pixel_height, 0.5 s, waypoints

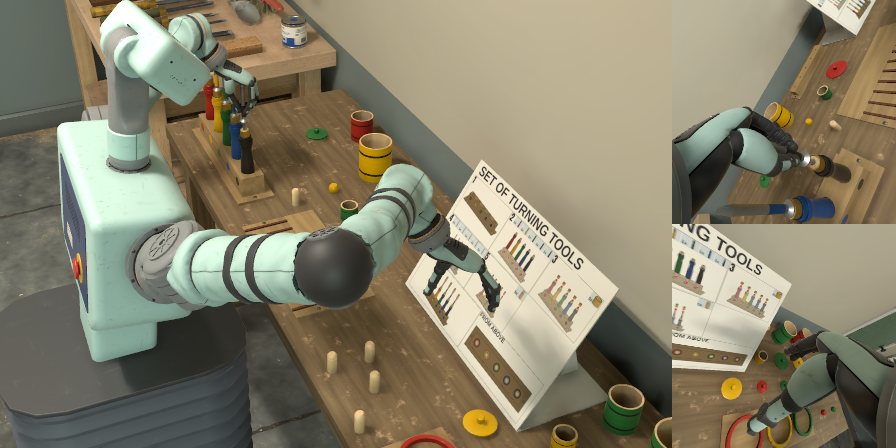R 190 880 1041, 0 100 0, 96 0 -27, 81, tips 13 -10 103, 18 89 104, 3 90 105. L -208 925 1736, 1 100 3, -100 1 -4, 1, tips 13 -32 104, 20 -47 105, 5 -46 105. Base. Camera 1146, 0 58 81, 100 0 0

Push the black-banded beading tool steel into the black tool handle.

R459295265t500500500 L243117196500500500499t501489496i498507497m500503499 B500500500
